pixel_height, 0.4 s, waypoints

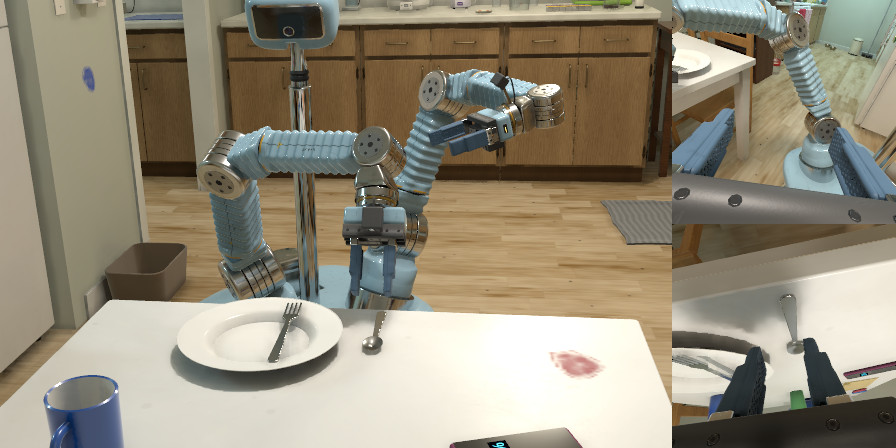R 37 507 1187, -10 78 -62, 99 0 -16, 39. L 201 388 1614, -93 23 -27, -27 4 96, 94. Camera 562, -1 32 95, 100 3 0

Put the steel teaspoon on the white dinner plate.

R381298033501500500500 L445141174500500500500
